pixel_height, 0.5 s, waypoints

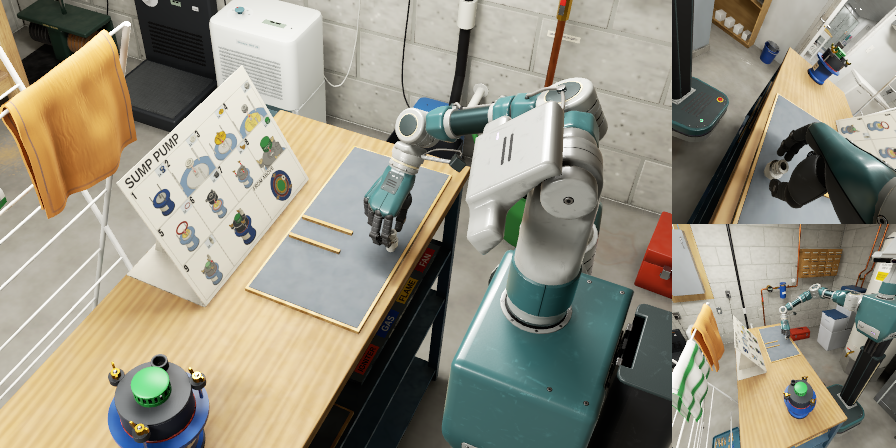R 100 1137 1141, 0 100 1, -60 1 -80, 34, tips 15 23 124, 23 71 125, 6 71 125, -10 40 66, -22 39 60. Base. Camera 1194, -1 70 72, 100 1 0

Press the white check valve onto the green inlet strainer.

R391232057500500500473t500514500i500485500m500486500r500500500l500499500 B500500500
